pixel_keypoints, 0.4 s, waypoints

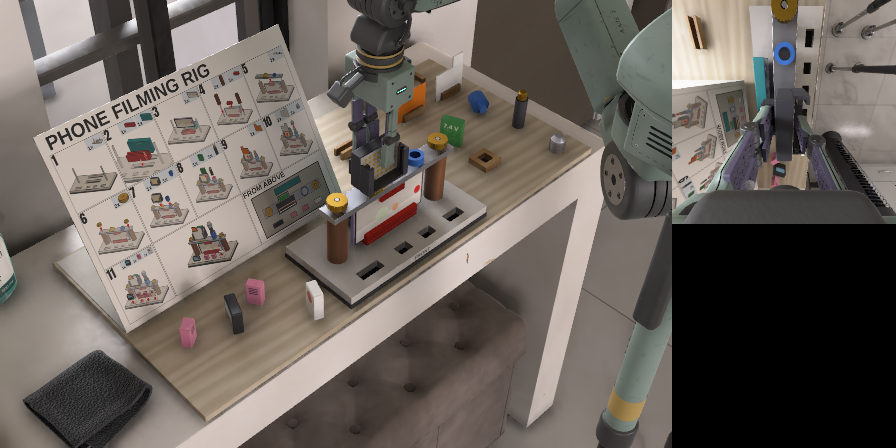R 58 -108 1357, 0 74 68, 68 50 -54, 31. Base. Camera 1039, 0 -74 -68

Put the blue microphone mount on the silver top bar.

R542276497528371496551393498 B500500500
